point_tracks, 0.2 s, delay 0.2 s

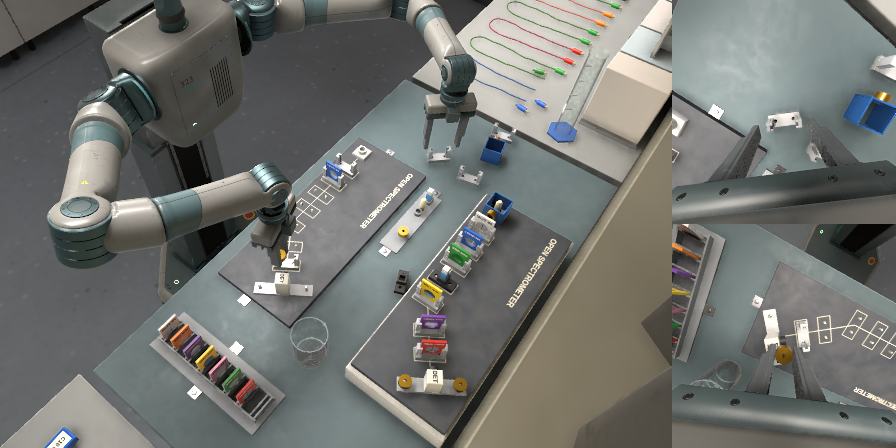R -131 72 1307, 0 57 82, 36 -77 53, 27. L 299 -231 1603, -1 57 82, 100 -7 6, 79. Base. Camera 1243, 0 -57 -82
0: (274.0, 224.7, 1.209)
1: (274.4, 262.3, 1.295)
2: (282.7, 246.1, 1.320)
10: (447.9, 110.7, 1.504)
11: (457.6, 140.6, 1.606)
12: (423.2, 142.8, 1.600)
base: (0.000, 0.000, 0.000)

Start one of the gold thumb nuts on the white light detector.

0: (251.2, 248.1, 1.246)
1: (254.8, 282.4, 1.334)
2: (259.0, 267.5, 1.357)
10: (447.6, 111.0, 1.504)
11: (457.6, 140.9, 1.605)
12: (423.1, 143.1, 1.600)
